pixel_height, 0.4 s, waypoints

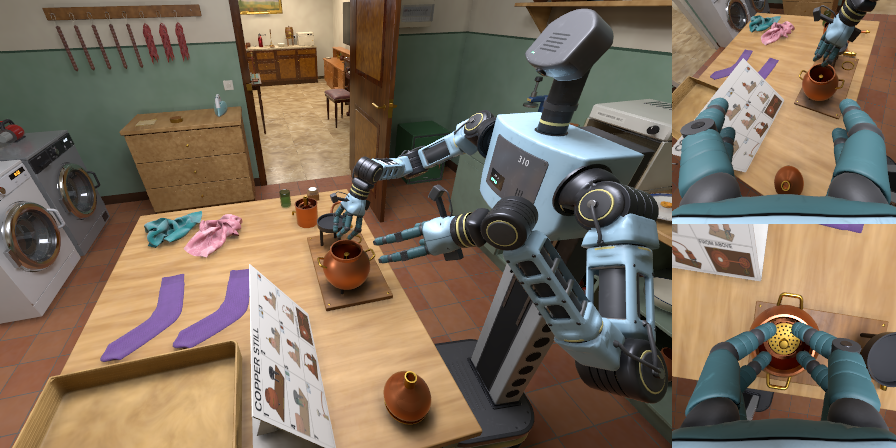R 10 614 848, -37 92 -16, -39 1 92, 14, tips 19 -15 131, 19 15 131, -19 22 131, -19 -23 131. L 134 414 531, -59 59 55, 76 17 63, 112, tips 19 66 131, 19 -66 131, -19 -66 131, -19 66 131. Base. Camera 867, -1 57 82, 100 2 0

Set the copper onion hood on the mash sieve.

R342230256500500500501t500499500i500500500m500500500r500500500 L408313306494485480500
